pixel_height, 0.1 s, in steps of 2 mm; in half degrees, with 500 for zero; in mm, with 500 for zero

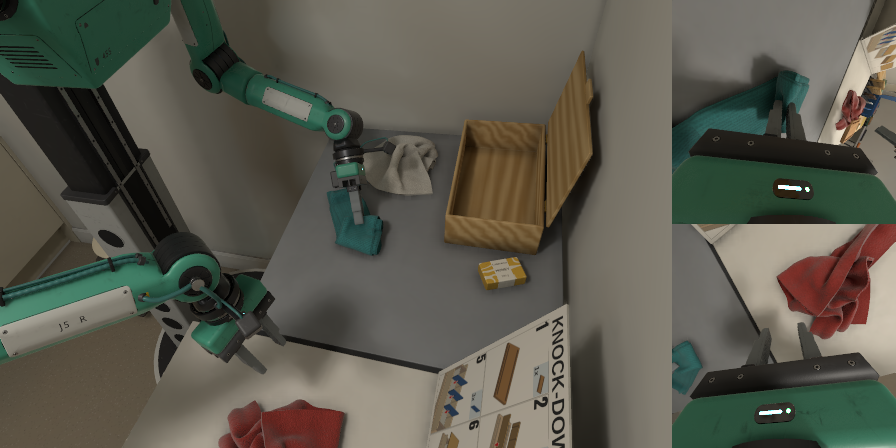R -189 643 351, 28 96 -8, -55 9 -83, 40. L -46 757 725, 8 72 -69, -11 -68 -72, 8. Camera 1616, -9 72 68, 99 13 0

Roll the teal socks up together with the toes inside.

R267351487 L358218429499500499530
